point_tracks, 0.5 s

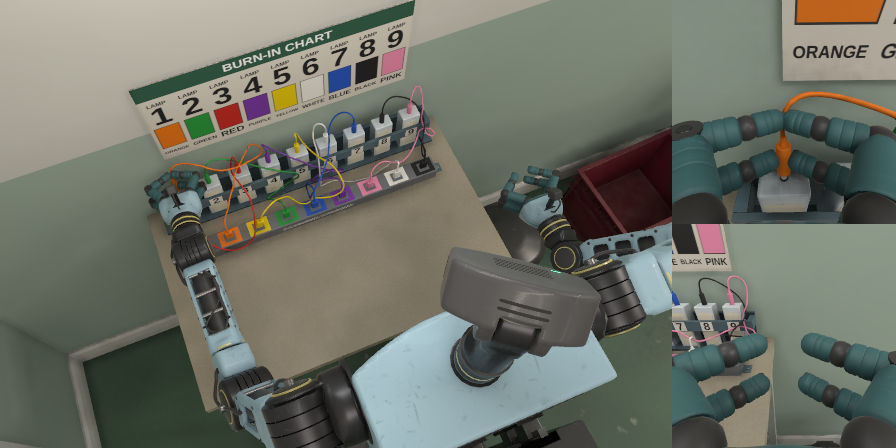R 387 -111 1304, -36 -81 46, 93 -34 14, 22, tips 19 -19 109, 19 20 109, -19 19 109, -19 -19 109. L -357 -105 1325, -36 -74 57, 93 -33 15, 0, tips 19 6 108, 19 -7 109, -19 -11 108, -19 11 108. Base. Camera 2125, -1 -41 -91
0: (545.6, 216.2, 1.249)
1: (507.4, 174.4, 1.301)
2: (524.9, 167.9, 1.307)
3: (0.019, -0.019, 0.109)
4: (0.019, 0.020, 0.109)
5: (-0.019, 0.019, 0.109)
6: (-0.019, -0.019, 0.109)
10: (182.4, 214.9, 1.256)
11: (175.1, 173.1, 1.326)
12: (166.2, 176.0, 1.323)
13: (0.019, 0.006, 0.108)
14: (0.019, -0.007, 0.109)
15: (-0.019, -0.011, 0.108)
16: (-0.019, 0.011, 0.108)
base: (0.000, 0.000, 0.000)

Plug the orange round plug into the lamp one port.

0: (545.5, 216.1, 1.249)
1: (507.3, 174.3, 1.301)
2: (524.9, 167.8, 1.307)
10: (185.8, 222.6, 1.271)
11: (175.7, 175.3, 1.324)
12: (166.8, 178.2, 1.321)
13: (0.019, 0.002, 0.106)
14: (0.019, 0.001, 0.103)
15: (-0.019, -0.004, 0.104)
16: (-0.019, 0.004, 0.104)
